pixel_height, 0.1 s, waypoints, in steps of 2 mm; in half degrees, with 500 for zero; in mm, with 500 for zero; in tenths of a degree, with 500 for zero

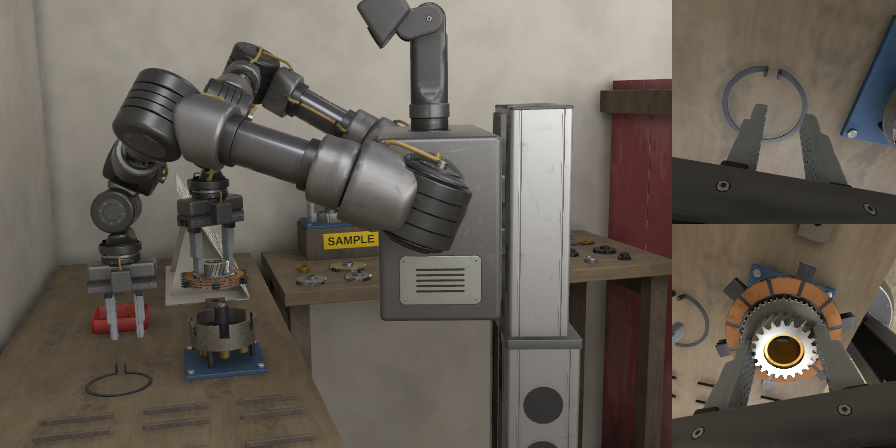R -228 300 1360, 0 100 0, 75 0 66, 51. L -364 390 1262, 1 100 0, 98 -1 20, 31. Base. Camera 1293, 0 17 99, 100 3 0

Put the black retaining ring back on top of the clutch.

R218267495500500499490 L119334445500500501500 B500500500
